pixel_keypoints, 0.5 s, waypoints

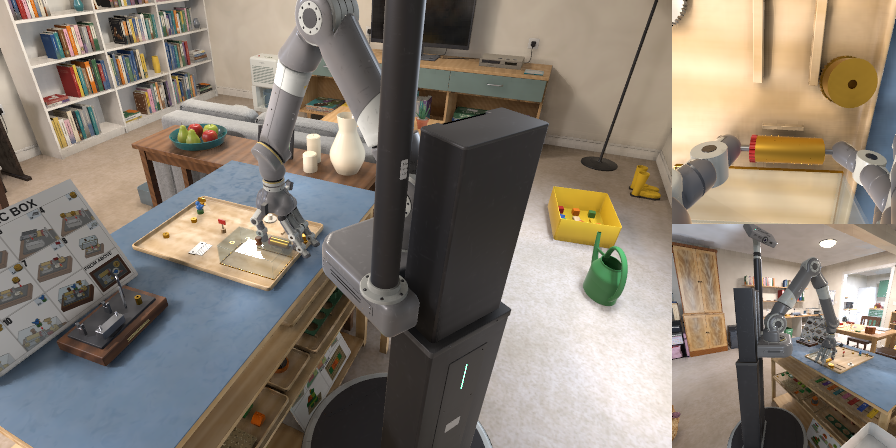R -170 46 1294, 0 84 54, 91 22 -34, 83, tips 0 -52 176, 30 107 171, 0 55 178, -30 107 171. Base. Camera 1566, 0 -84 -54

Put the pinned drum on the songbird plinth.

R438453485428502483454512487t500509499i500501499m500485499r500500499 B500500499
